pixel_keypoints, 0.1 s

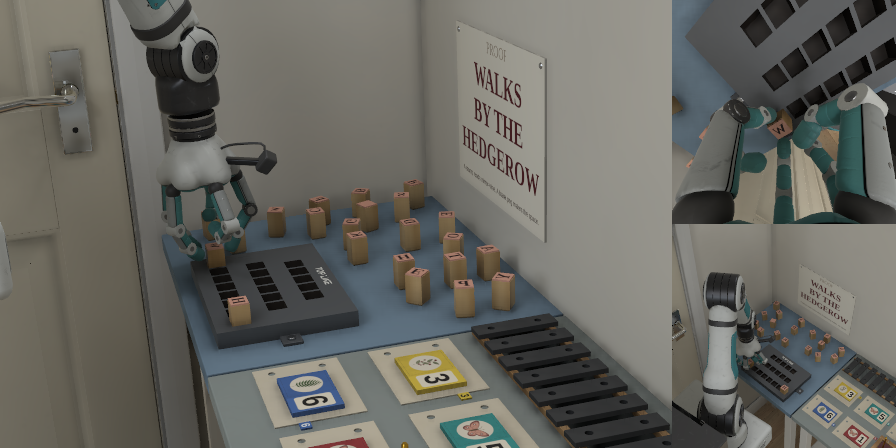R -166 27 1456, 8 93 36, -96 16 -21, 28, tips 0 -29 146, 26 -9 108, 11 15 146, -11 15 146, -26 -8 108. Camera 559, -6 -94 -34

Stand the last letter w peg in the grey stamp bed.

R360375497390502497354512497t500499500i500500500m500500500r500500500l500500500
